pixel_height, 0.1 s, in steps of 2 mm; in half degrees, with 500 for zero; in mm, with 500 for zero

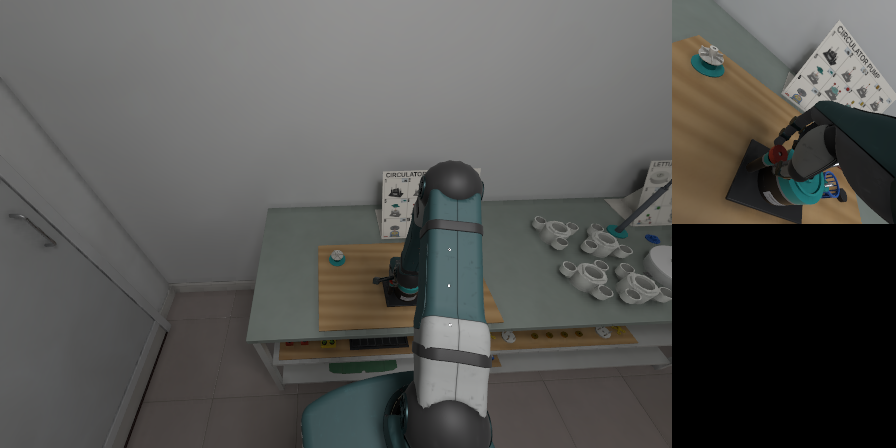R 203 867 542, 0 100 0, 14 0 99, 10, tips 6 30 124, 22 64 125, 6 45 78. Camera 1739, 0 73 68, 100 0 0

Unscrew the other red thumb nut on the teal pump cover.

R392278436500500500505t500497500i501504500m500500499
